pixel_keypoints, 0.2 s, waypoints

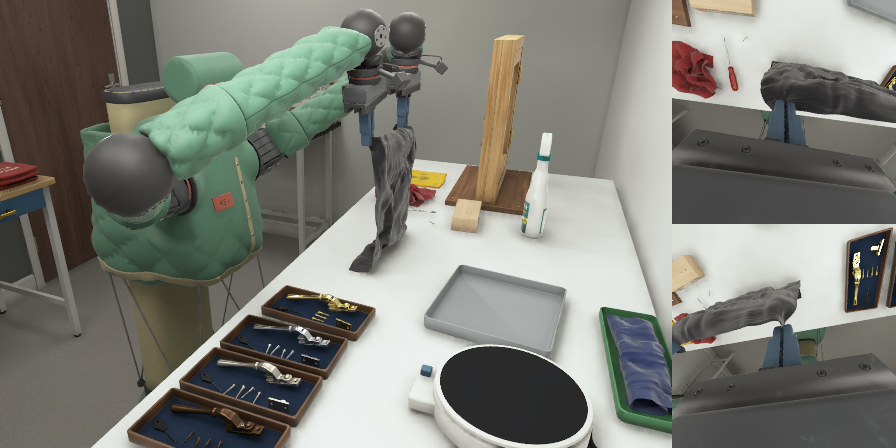R 66 -177 1043, 7 85 53, -44 50 -75, 2. L 164 -251 1238, 0 92 39, -45 34 -82, 3. Base. Camera 558, 0 -92 -39

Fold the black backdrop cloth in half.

R548313495550396493547401497 L585295495579372493582368498 B500500500
